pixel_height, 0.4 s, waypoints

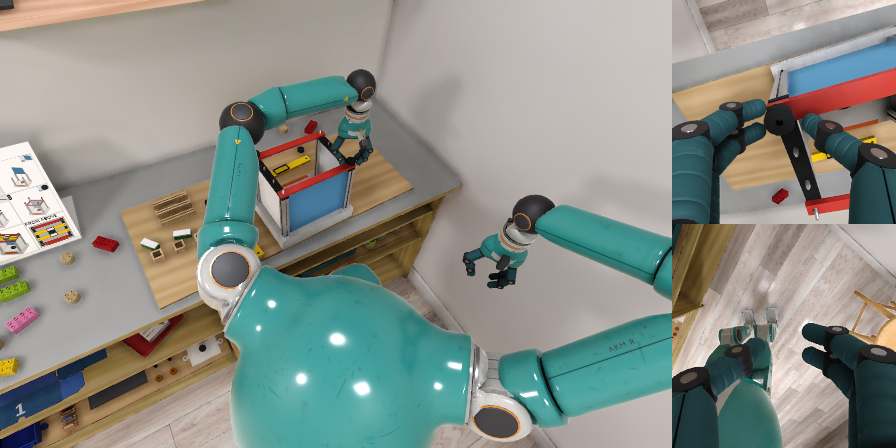R 399 736 433, 0 100 3, 93 1 -38, 31, tips 0 -25 145, 12 23 147, -12 23 147. L 99 738 799, 0 100 0, -97 0 -25, 30, tips 0 24 145, 12 -23 146, -12 -23 147. Base. Camera 1001, 6 79 61, 100 -8 0

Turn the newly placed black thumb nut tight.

R482274265499500500499t500501500i500499500m500499499 L349158264500522500487t500495500i500506500m500506500 B501500500
